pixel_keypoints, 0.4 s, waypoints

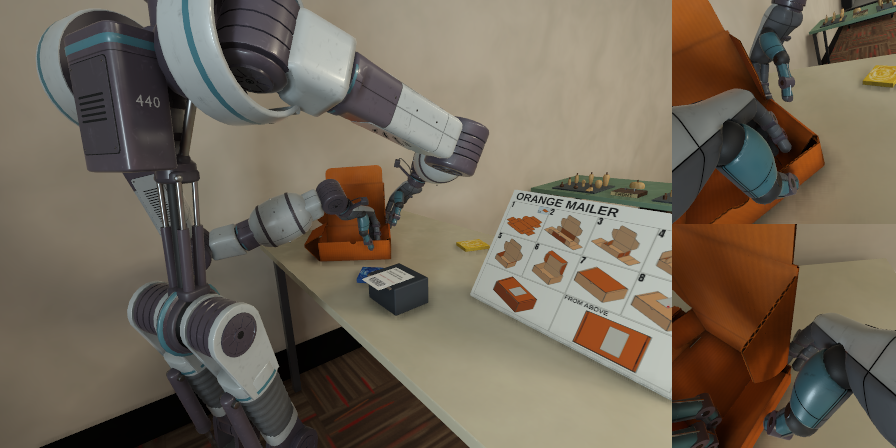R 206 -7 1299, -34 93 -11, -14 7 99, 76, tips 21 10 153, 30 107 155, 6 106 154. L 128 58 1184, 36 88 31, -38 44 -81, 35, tips 21 -29 153, 29 -81 153, 6 -87 154. Base. Camera 481, -9 -95 -29

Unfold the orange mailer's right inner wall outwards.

R562455493551496504549499496t500504500i500500500m500499500 L523491531534542502539534515t500501500i501486501 B500500500
